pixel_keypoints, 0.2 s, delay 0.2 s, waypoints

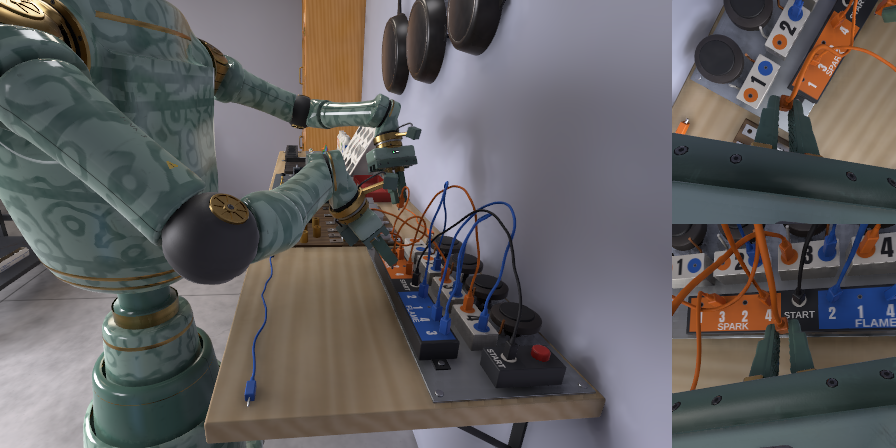R 101 62 715, 57 70 44, 28 34 -90, 12. L 151 -61 884, 18 98 -4, -92 16 -37, 12. Base. Camera 1214, 3 -94 -34

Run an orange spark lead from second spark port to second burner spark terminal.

R527477566556538552559543568 L566427482577501463584498459 B500500500
